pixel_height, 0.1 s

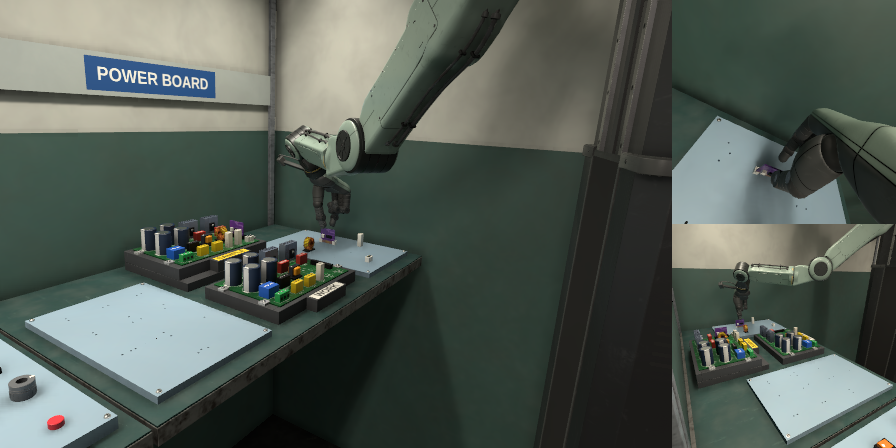R -10 304 1249, 0 100 0, 71 0 70, 7, tips 19 38 149, 21 75 150, 8 53 89, -13 48 79. Camera 370, 1 24 97, 100 -4 0

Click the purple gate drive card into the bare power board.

R327226048500501500493t500505500i501495500m500499501r500500500
